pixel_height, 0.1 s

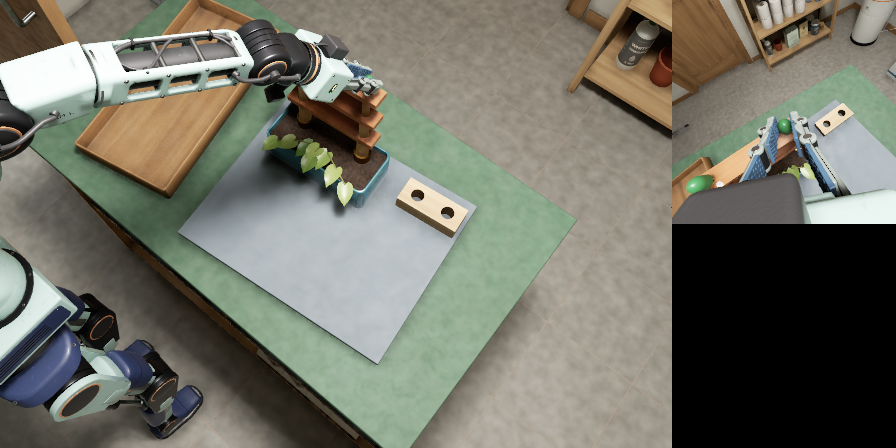R 56 900 641, 56 74 38, 56 0 -83, 21. Base. Camera 1276, 0 93 38, 100 0 0

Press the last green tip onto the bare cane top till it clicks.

R365081368499500501527
